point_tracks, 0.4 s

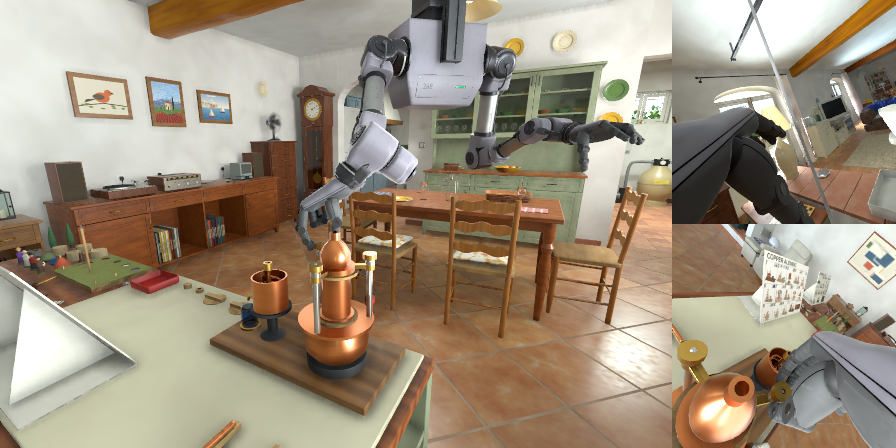R -32 40 676, 2 97 25, -98 -3 18, 25, tips 15 27 124, 22 66 126, 5 66 126, -11 40 59, -27 38 54. L 700 -183 850, -8 86 -51, -30 46 83, 96, tips 15 12 123, 26 -105 124, 5 -106 125, -16 -106 122, -40 -102 103. Base. Camera 467, -1 -97 -25
0: (317.5, 184.4, 0.647)
1: (329.9, 242.7, 0.672)
2: (308.9, 241.9, 0.680)
3: (0.015, 0.027, 0.124)
4: (0.022, 0.066, 0.126)
5: (0.005, 0.066, 0.126)
6: (-0.011, 0.040, 0.059)
7: (-0.027, 0.038, 0.054)
10: (589.9, 120.3, 0.911)
11: (583.4, 166.1, 0.898)
12: (627.5, 137.4, 0.801)
13: (0.015, 0.012, 0.123)
14: (0.026, -0.105, 0.124)
15: (0.005, -0.106, 0.125)
16: (-0.016, -0.106, 0.122)
17: (-0.040, -0.102, 0.103)
base: (0.000, 0.000, 0.000)

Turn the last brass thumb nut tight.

0: (317.1, 184.5, 0.647)
1: (327.9, 239.8, 0.692)
2: (309.7, 245.1, 0.659)
3: (0.015, 0.025, 0.125)
4: (0.022, 0.069, 0.125)
5: (0.005, 0.068, 0.126)
6: (-0.011, 0.040, 0.064)
7: (-0.027, 0.038, 0.058)
10: (589.9, 120.3, 0.910)
11: (583.4, 166.1, 0.898)
12: (627.5, 137.3, 0.801)
